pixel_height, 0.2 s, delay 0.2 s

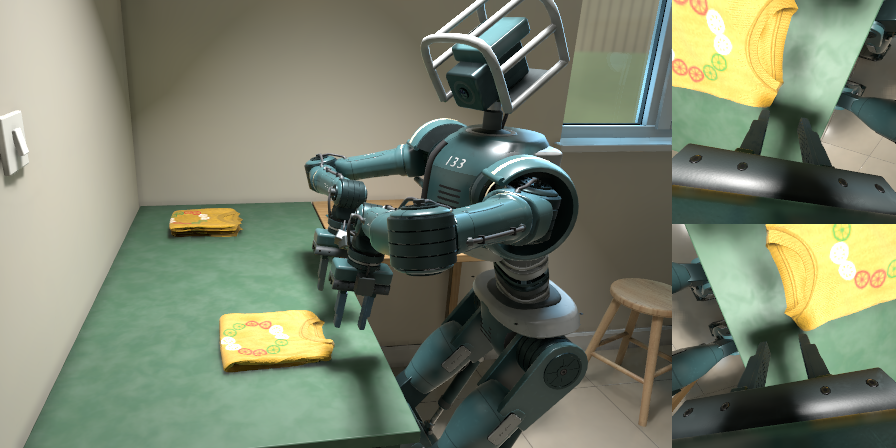R 6 533 1128, -15 98 -10, -97 -17 -17, 39. L 42 534 970, -17 98 -3, 97 18 18, 38. Base. Camera 616, 1 33 95, 100 -3 0

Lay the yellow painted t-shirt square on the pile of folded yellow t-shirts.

R330284084500500500505 L349320083500500500503 B500500500
